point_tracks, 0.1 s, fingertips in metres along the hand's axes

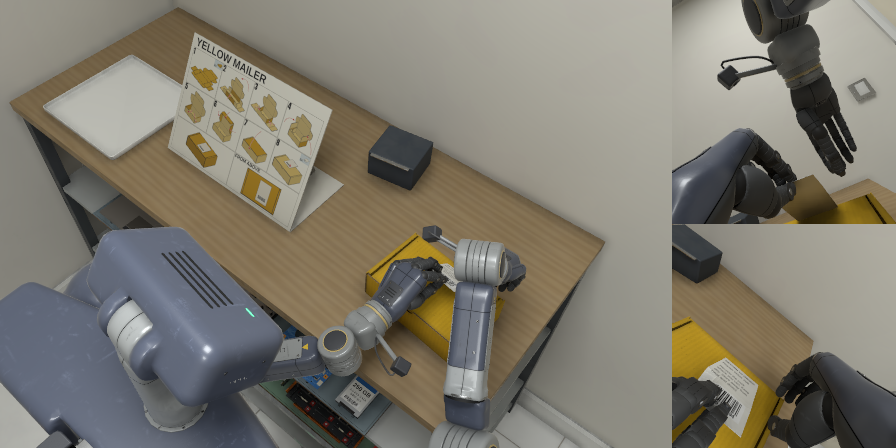R 276 116 1194, -1 64 77, 64 -59 50, 23, tips 15 28 125, 21 66 125, 4 66 125, -13 67 122, -27 68 109. L 192 103 1191, 71 -11 70, -26 88 40, 0, tips 15 -39 124, 21 -49 125, 5 -52 124, -12 -47 121, -28 -49 109. Base. Camera 2011, 0 -63 -78
0: (496.3, 245.8, 1.102)
1: (476.9, 292.7, 1.183)
2: (488.9, 278.0, 1.205)
3 thumb: (0.015, 0.028, 0.125)
4 index: (0.021, 0.066, 0.125)
5 middle: (0.004, 0.066, 0.125)
6 ring: (-0.013, 0.067, 0.122)
7 little: (-0.027, 0.068, 0.109)
10: (397.1, 290.1, 1.107)
11: (436.6, 282.9, 1.195)
12: (440.0, 273.8, 1.187)
13 thumb: (0.015, -0.039, 0.124)
14 index: (0.021, -0.049, 0.125)
15 middle: (0.005, -0.052, 0.124)
16 ring: (-0.012, -0.047, 0.121)
17 little: (-0.028, -0.049, 0.109)
base: (0.000, 0.000, 0.000)

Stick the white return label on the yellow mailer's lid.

0: (484.5, 239.0, 1.122)
1: (464.6, 285.0, 1.203)
2: (478.3, 271.9, 1.224)
3 thumb: (0.015, 0.027, 0.125)
10: (390.6, 301.4, 1.118)
11: (430.7, 293.0, 1.205)
12: (434.0, 283.9, 1.197)
13 thumb: (0.016, -0.047, 0.121)
14 index: (0.020, -0.043, 0.123)
15 middle: (0.005, -0.049, 0.123)
